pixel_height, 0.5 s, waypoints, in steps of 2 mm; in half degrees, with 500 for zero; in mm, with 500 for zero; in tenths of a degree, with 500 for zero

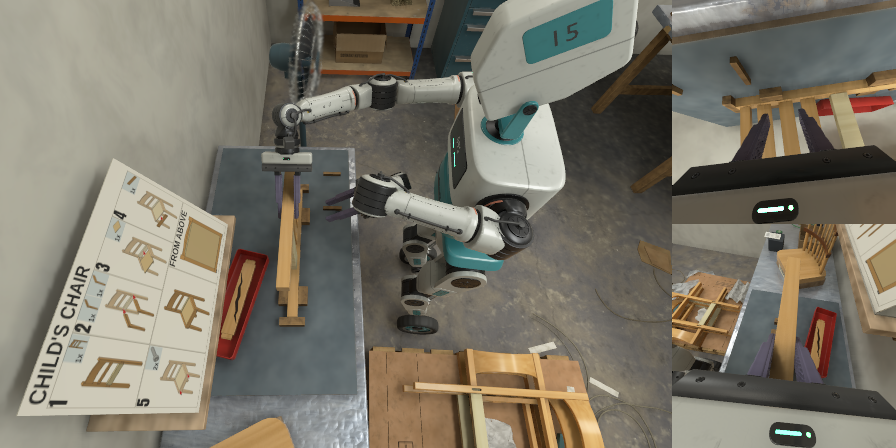R -99 827 475, 1 70 -72, -100 0 -1, 32. L 19 1013 597, -81 59 -3, 3 -1 -100, 54. Base. Camera 1897, 3 88 47, 100 -4 0

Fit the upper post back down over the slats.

R288214532500500500469 L329209442 B500500500
